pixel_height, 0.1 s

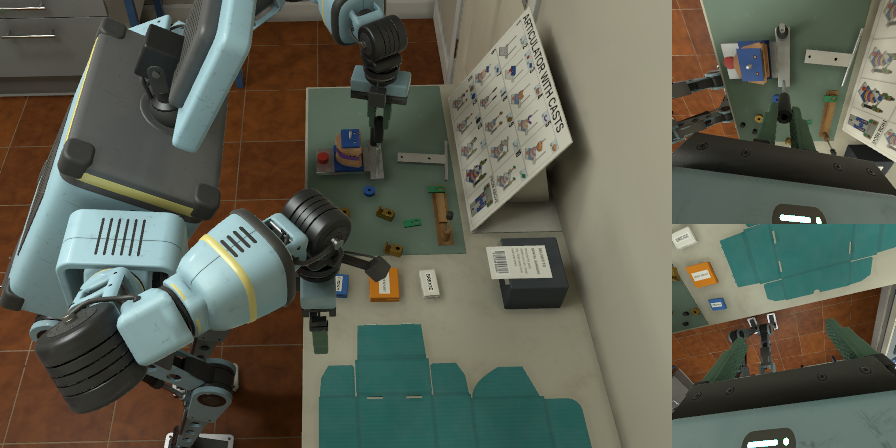R -36 928 583, 0 100 0, 2 0 -100, 110. L 75 1032 1106, 0 100 1, 97 0 -22, 18. Base. Camera 1206, -1 78 63, 100 1 0

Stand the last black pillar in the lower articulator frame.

R320311278 L378122168500500500490 B500500500
